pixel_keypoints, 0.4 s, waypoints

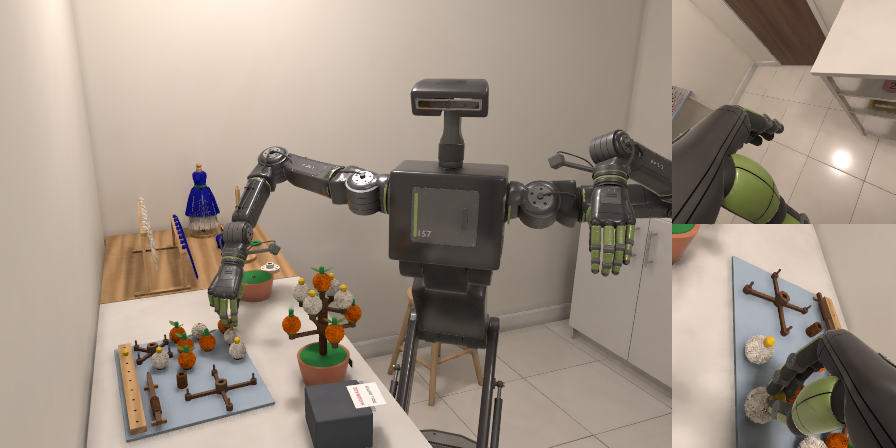R -260 242 1427, -4 97 25, -12 24 -96, 3, tips 15 36 124, 24 51 125, 5 57 125, -10 43 56, -22 42 51. L 505 65 1105, 1 96 29, 32 -28 91, 96, tips 15 12 123, 21 -106 124, 4 -106 125, -13 -107 122, -28 -104 102. Base. Camera 721, -1 -96 -29

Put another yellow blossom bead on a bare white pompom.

R396582504397647501396651506t502510497i498494498m500494497r500500500l501499501 L765459500754534500760564500 B500500500
